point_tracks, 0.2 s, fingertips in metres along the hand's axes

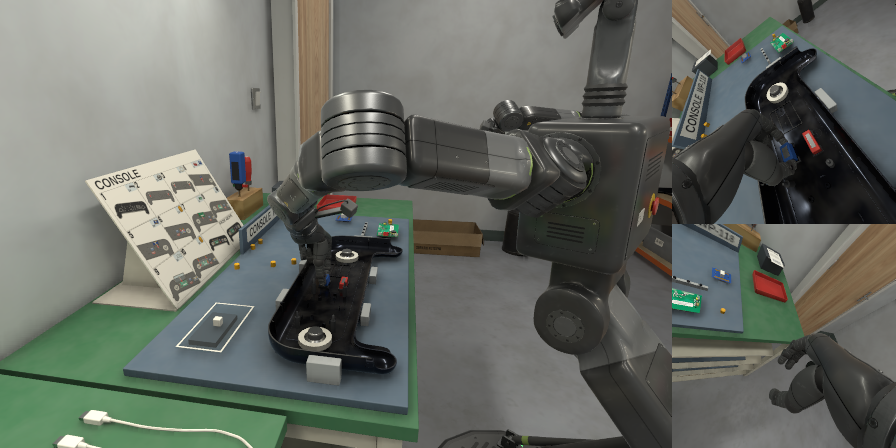R 415 -153 1275, -1 95 33, -71 -24 67, 40, tips 15 19 124, 24 74 125, 6 74 125, -10 40 66, -22 39 59. L -26 116 870, 10 96 24, -18 26 -95, 13, tips 15 -28 124, 16 -66 125, 6 -45 62, -10 -43 56, -22 -41 51. Base. Camera 428, 1 -95 -32
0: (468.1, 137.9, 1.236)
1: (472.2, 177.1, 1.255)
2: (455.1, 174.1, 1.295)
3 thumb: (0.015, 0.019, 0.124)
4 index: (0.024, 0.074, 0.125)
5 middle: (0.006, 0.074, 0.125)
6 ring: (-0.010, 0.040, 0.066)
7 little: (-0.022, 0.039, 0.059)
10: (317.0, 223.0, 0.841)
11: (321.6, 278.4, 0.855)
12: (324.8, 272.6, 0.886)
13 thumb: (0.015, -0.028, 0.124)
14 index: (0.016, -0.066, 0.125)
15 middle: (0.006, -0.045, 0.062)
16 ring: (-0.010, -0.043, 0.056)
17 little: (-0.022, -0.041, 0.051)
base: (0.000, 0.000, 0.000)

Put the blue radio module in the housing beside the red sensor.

0: (468.0, 137.9, 1.237)
1: (472.1, 177.1, 1.256)
2: (455.0, 174.2, 1.296)
3 thumb: (0.015, 0.020, 0.124)
4 index: (0.024, 0.075, 0.125)
7 little: (-0.021, 0.040, 0.058)
10: (320.7, 224.2, 0.834)
11: (322.5, 277.8, 0.861)
12: (324.4, 273.9, 0.880)
13 thumb: (0.018, -0.052, 0.115)
14 index: (0.019, -0.042, 0.116)
16 ring: (-0.010, -0.044, 0.056)
17 little: (-0.021, -0.041, 0.051)
